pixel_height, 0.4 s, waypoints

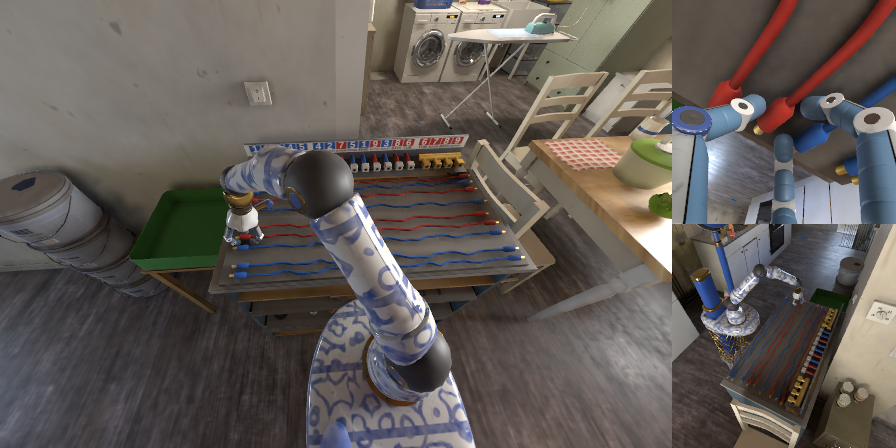R -300 620 412, -23 97 -2, 22 3 -98, 34, tips 0 -26 147, 21 12 145, -23 13 146. Base. Head -4 53. Camera 653, 0 80 60, 100 0 0

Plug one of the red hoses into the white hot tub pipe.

R244237030500500500499t500503500i502500502m502499500 B500500500
